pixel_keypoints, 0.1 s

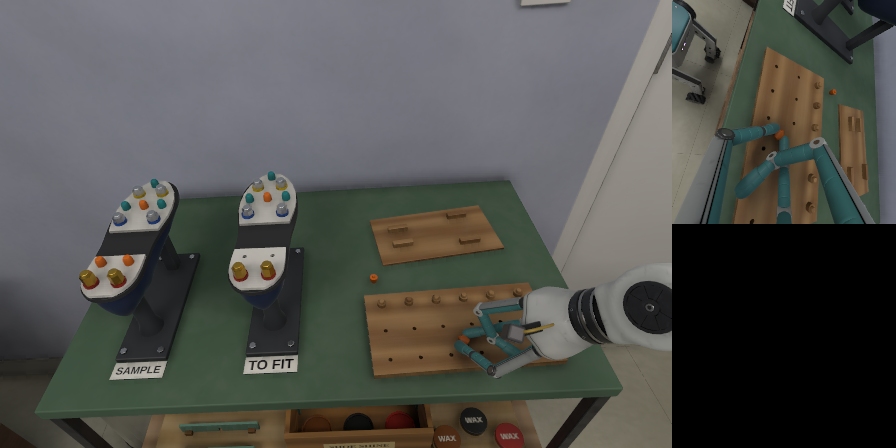R 195 170 631, -41 33 85, 27 -85 46, 34, tips 0 -14 201, -38 -22 122, -9 6 200. Base. Camera 590, -6 -74 -67

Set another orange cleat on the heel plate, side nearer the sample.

R687644493623677499627641489t500501500i500500500m503494498 B500500500
